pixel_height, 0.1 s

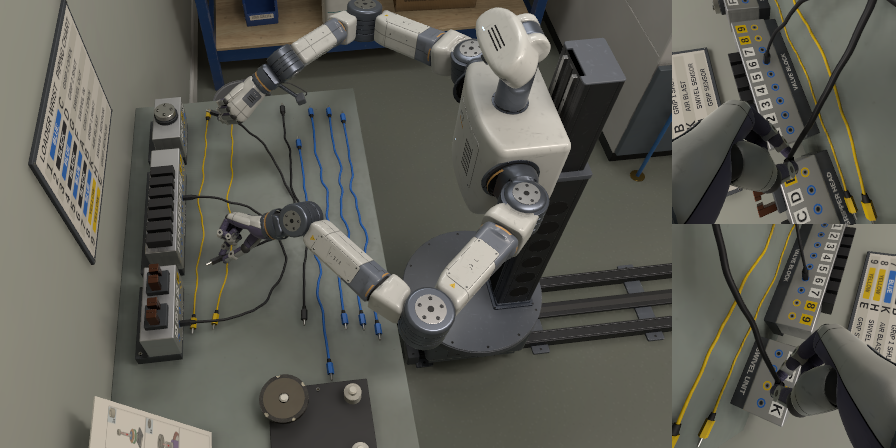R -311 1218 1187, -75 59 31, -33 8 -94, 0, tips 14 37 124, 16 56 126, 7 45 64, -10 43 56, -22 42 51. L -263 1217 762, -66 59 -47, 53 -7 -84, 0, tips 15 -36 125, 16 -56 126, 7 -44 65, -10 -42 58, -21 -41 53. Base. Camera 1322, -1 82 57, 100 2 0

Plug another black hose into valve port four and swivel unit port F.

R217119104502481497500t501511496i502488495m500500500r500500499l500500500 L218234105498518497500t501488496i502512495m500500498r500499498l500499499 B500500500
